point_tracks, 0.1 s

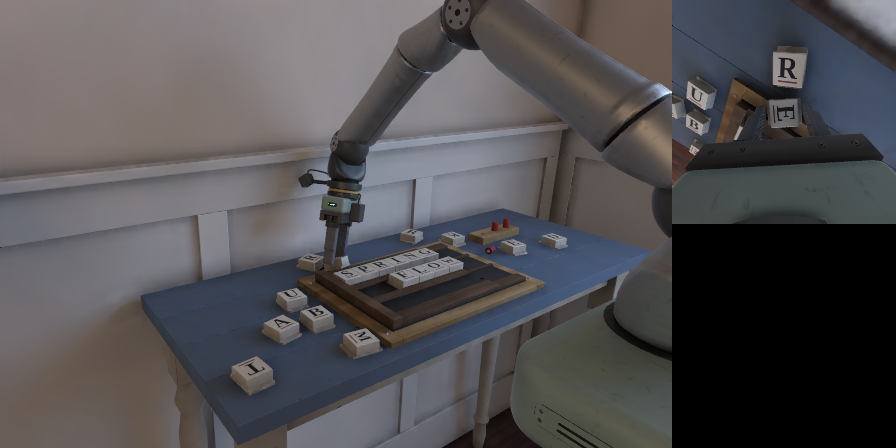R -3 66 1010, -14 99 9, 33 -4 94, 54. Base. Camera 1212, 1 -95 -31
0: (341.8, 196.7, 0.999)
1: (327.3, 257.5, 0.975)
2: (339.4, 253.7, 1.045)
base: (0.000, 0.000, 0.000)

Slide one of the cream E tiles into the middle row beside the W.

0: (341.8, 196.6, 0.999)
1: (329.5, 256.7, 0.987)
2: (337.6, 254.2, 1.034)
